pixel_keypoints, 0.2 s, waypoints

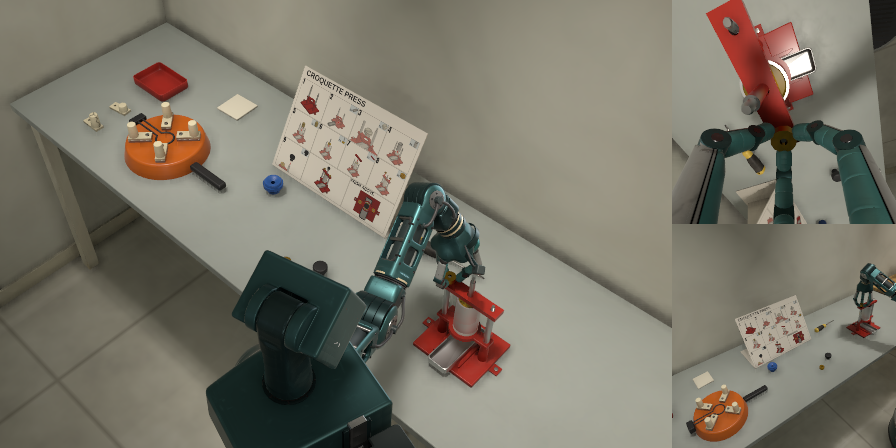R 245 112 1705, 1 68 74, -100 -6 7, 22, tips 0 -21 151, 17 10 150, -16 9 151. Base. Camera 1537, -1 -68 -73

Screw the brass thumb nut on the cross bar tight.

R617520499617579498606573501t500510495i487493493m513492493 B500500500
